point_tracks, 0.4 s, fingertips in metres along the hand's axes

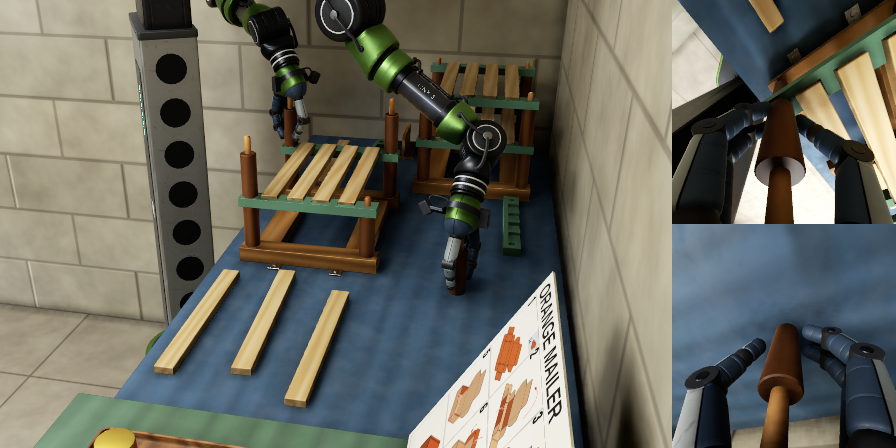R 217 92 1341, -3 93 37, 48 -31 82, 38, tips 0 -28 145, 12 27 146, -12 27 146. L -100 -203 1670, 1 91 42, 63 32 -71, 19, tips 0 17 143, 12 -20 146, -12 -18 146. Base. Camera 688, 0 -91 -43
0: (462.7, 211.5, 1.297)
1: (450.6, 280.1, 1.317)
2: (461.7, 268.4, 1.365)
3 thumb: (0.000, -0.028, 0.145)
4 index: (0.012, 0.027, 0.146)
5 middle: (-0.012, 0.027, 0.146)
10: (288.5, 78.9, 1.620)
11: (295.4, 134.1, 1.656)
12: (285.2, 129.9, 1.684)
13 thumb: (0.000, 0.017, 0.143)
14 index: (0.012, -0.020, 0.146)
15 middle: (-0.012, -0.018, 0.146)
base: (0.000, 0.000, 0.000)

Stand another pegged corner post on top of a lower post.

0: (463.3, 212.1, 1.296)
1: (451.0, 280.8, 1.316)
2: (462.2, 268.9, 1.364)
4 index: (0.012, 0.028, 0.146)
5 middle: (-0.012, 0.026, 0.146)
10: (288.8, 79.5, 1.622)
11: (293.6, 133.7, 1.665)
12: (287.2, 131.0, 1.682)
13 thumb: (0.000, -0.001, 0.136)
14 index: (0.012, -0.002, 0.140)
15 middle: (-0.012, -0.001, 0.140)
